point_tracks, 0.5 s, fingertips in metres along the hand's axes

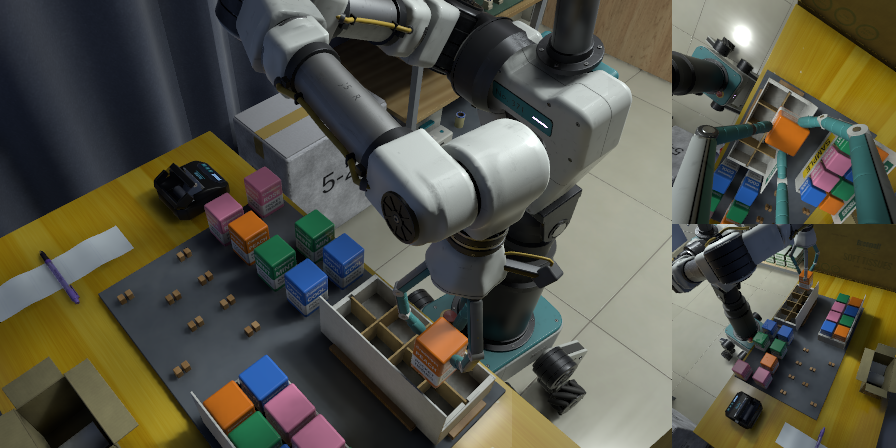R 138 143 720, 1 65 76, -74 51 -43, 46, tips 0 -25 198, 29 13 199, -28 13 199. Base. Camera 822, -1 -66 -75
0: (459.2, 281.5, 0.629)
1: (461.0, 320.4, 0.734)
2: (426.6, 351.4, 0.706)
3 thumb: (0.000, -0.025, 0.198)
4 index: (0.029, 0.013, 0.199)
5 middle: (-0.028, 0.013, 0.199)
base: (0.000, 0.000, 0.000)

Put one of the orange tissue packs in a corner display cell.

0: (466.4, 311.8, 0.645)
1: (463.7, 349.9, 0.746)
2: (437.9, 374.1, 0.724)
3 thumb: (0.000, -0.023, 0.198)
4 index: (0.021, 0.009, 0.197)
5 middle: (-0.021, 0.010, 0.197)
